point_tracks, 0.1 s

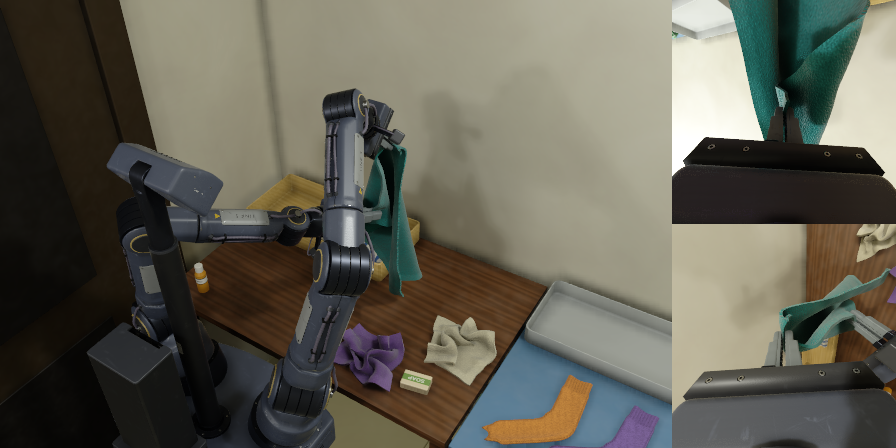R 114 -178 1522, 44 19 88, -38 93 -1, 4. L 90 -24 1612, 84 -13 53, -50 -57 65, 3. Base. Camera 1376, -5 -78 -63
0: (365.3, 124.8, 1.416)
1: (389.2, 136.8, 1.522)
2: (385.0, 147.0, 1.522)
10: (330.2, 219.2, 1.548)
11: (371.2, 210.0, 1.619)
12: (376.4, 215.5, 1.604)
base: (0.000, 0.000, 0.000)

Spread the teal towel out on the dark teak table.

0: (361.2, 125.1, 1.416)
1: (384.8, 138.5, 1.522)
2: (380.9, 147.7, 1.522)
10: (316.2, 211.6, 1.565)
11: (360.3, 207.1, 1.628)
12: (363.8, 212.5, 1.615)
